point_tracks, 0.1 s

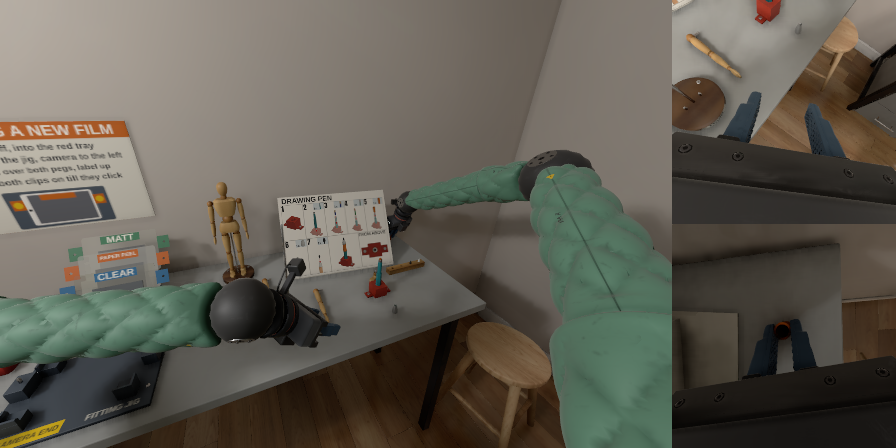R 248 52 1131, -21 67 71, 88 -20 44, 16. L -26 202 513, 50 38 77, 73 29 -62, 51. Camera 554, 0 -91 -42
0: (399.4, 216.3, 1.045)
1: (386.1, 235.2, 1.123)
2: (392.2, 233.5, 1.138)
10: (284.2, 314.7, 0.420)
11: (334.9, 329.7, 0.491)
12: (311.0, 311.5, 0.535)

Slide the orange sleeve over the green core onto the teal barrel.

0: (400.3, 215.2, 1.041)
1: (387.4, 234.1, 1.120)
2: (392.3, 232.7, 1.133)
10: (284.1, 314.8, 0.420)
11: (335.0, 329.7, 0.491)
12: (311.0, 311.6, 0.535)
